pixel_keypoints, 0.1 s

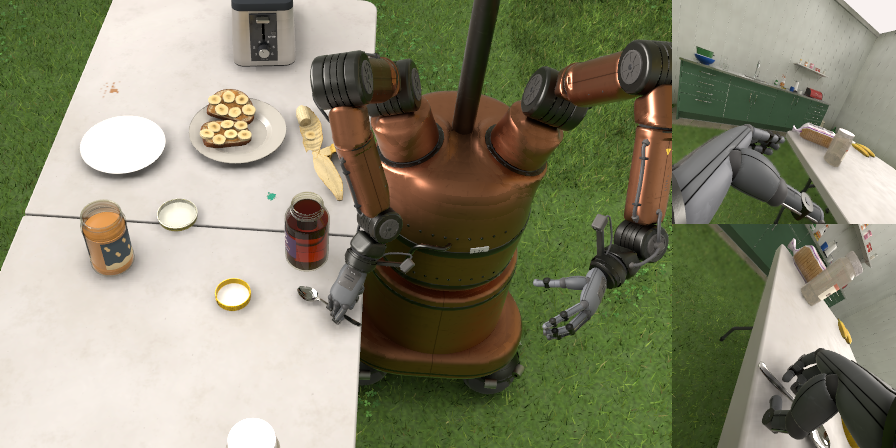R 18 183 1701, -10 63 77, -55 61 -57, 12, tips 14 22 91, 14 57 92, 5 37 63, -8 34 56. L 358 139 1443, -95 22 22, 0 -72 70, 81, tips 13 10 103, 18 -89 104, 3 -89 105, -11 -90 102. Camera 1399, 3 -66 -75

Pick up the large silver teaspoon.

R515583502513625503503644501t500500500i500500500m500500500r500500499 L776597500
